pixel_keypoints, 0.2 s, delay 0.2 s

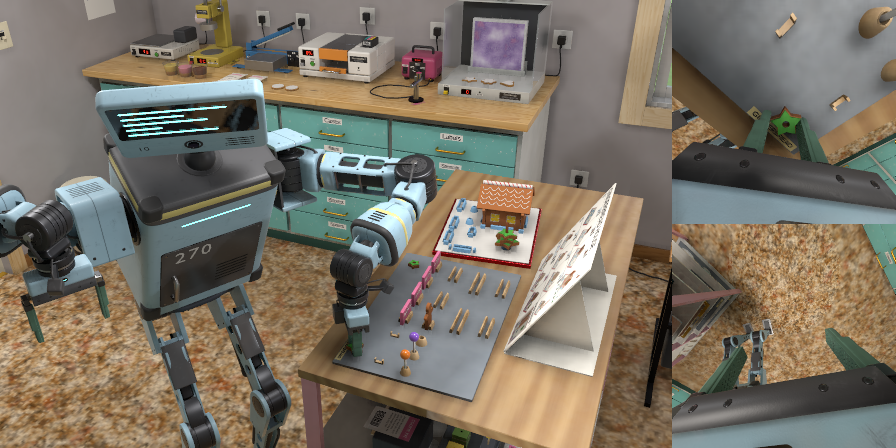R -492 184 1256, 4 87 49, -83 30 -47, 110. L 44 276 1539, 5 87 48, 19 47 -86, 37. Base. Camera 1012, -4 -87 -49

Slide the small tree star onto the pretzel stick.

L518597495521666505519658485 B500500500
